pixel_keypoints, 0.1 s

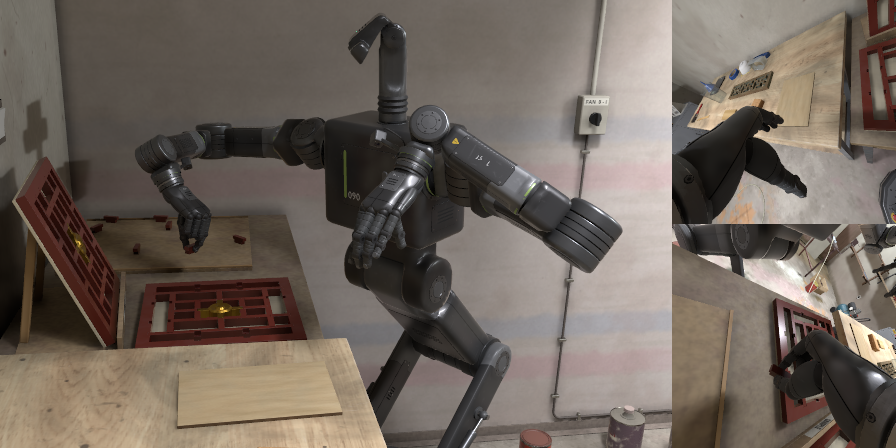R -329 49 1680, -13 97 22, 92 20 -34, 1, tips 15 35 124, 16 57 126, 6 45 62, -10 43 56, -22 42 51. L 73 44 1253, -2 95 30, 70 -20 69, 96, tips 15 12 123, 21 -106 124, 4 -106 125, -13 -107 122, -28 -104 102. Base. Camera 1497, 2 -95 -30

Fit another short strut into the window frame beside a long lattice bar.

R383464483375542479381544482t501513496i502488495m500500500r500500500l500500500 L544435500 B500500500
